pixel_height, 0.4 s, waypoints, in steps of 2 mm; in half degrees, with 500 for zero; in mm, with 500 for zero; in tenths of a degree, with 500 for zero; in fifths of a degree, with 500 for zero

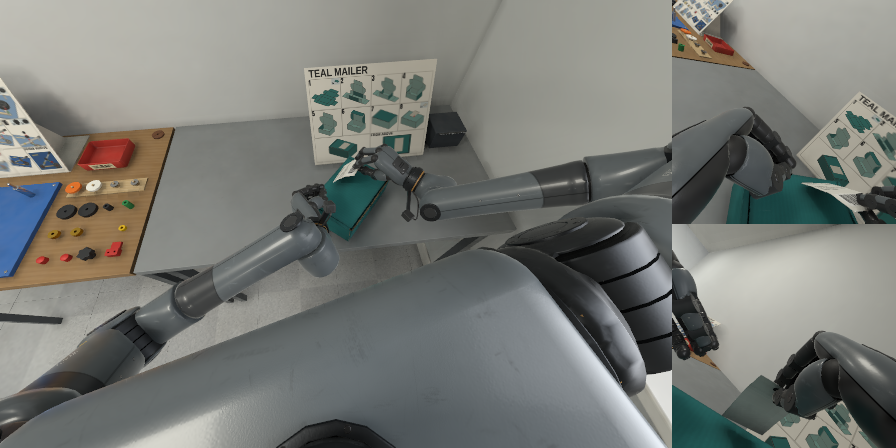R 64 480 426, -67 58 47, -48 -81 33, 0, tips 16 39 123, 24 51 124, 6 54 124, -14 43 57. L -40 492 353, 45 42 79, 89 -10 -45, 0, tips 16 -44 120, 24 -49 124, 6 -48 123, -13 -47 119. Base. Head -20 63. Camera 1457, 0 89 45, 100 0 0

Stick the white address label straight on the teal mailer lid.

R359171479496504503500t501506498i499494497m500498499r500500500 L320189482500500500501t505478488i499518491m500507495r500500501
